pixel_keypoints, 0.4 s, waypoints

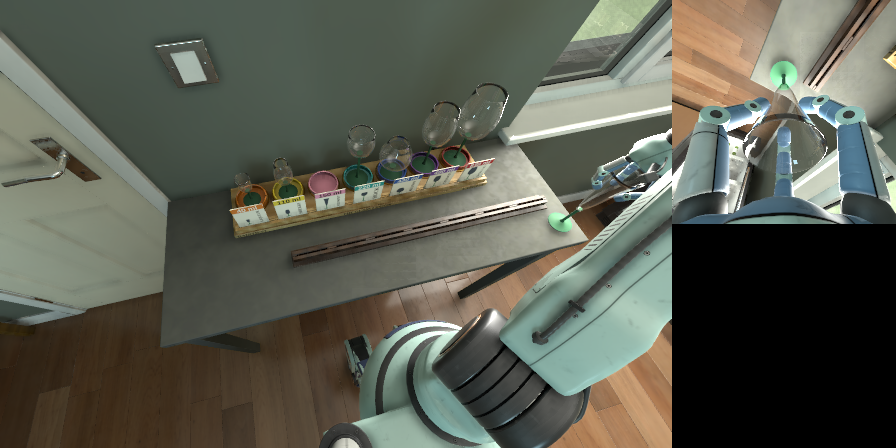R 667 -89 651, 0 47 88, -23 -86 46, 39, tips 0 -27 146, 24 14 146, -24 14 146. Base. Head -14 62. Camera 717, 0 -47 -88

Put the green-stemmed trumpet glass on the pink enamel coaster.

R841363410788436429774414421t500513495i484491493m515491493 E501500
